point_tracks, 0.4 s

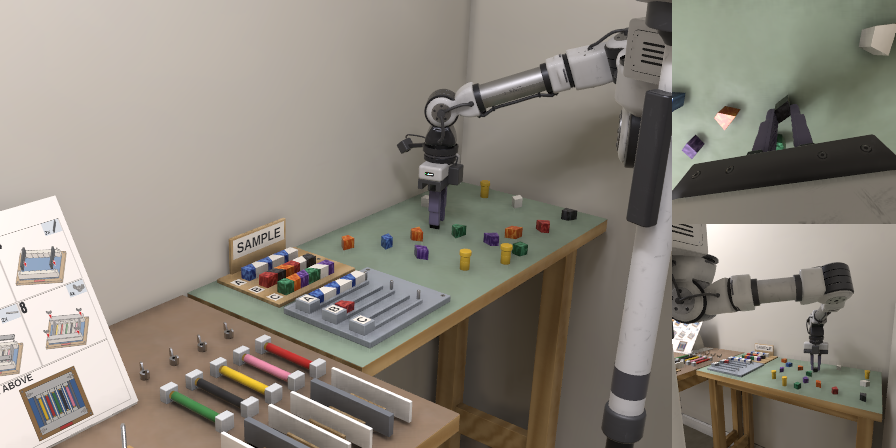R 203 -15 1918, -1 93 36, 44 -32 84, 19. Base. Camera 701, 1 -93 -36
0: (438.9, 158.7, 1.874)
1: (432.5, 218.8, 1.902)
2: (439.3, 212.6, 1.934)
base: (0.000, 0.000, 0.000)

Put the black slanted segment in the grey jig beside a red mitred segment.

0: (439.3, 152.5, 1.868)
1: (433.4, 212.4, 1.898)
2: (439.1, 207.2, 1.925)
